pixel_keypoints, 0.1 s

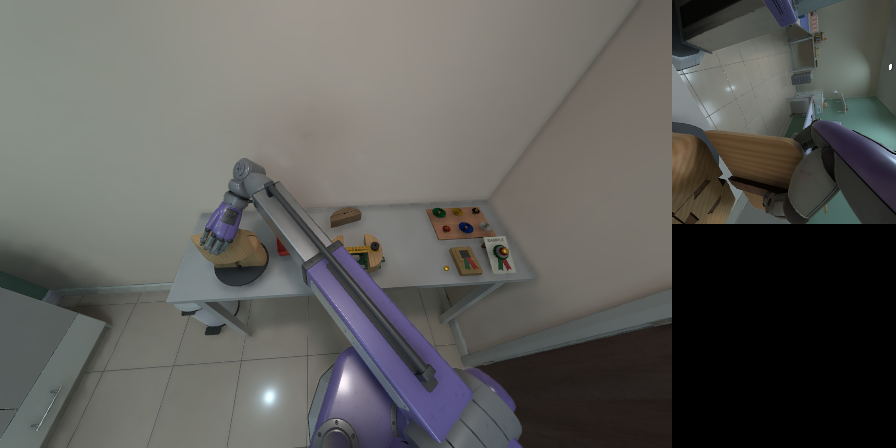R -347 55 664, -65 50 58, 6 79 -61, 48, tips 15 15 122, 21 77 123, 4 77 123, -12 73 120, -27 71 107. Base. Camera 789, 0 -61 -79

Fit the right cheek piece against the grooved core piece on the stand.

R401500516387519507382541521t501529491i499481497m500488497r501497500l500500500 B500500500
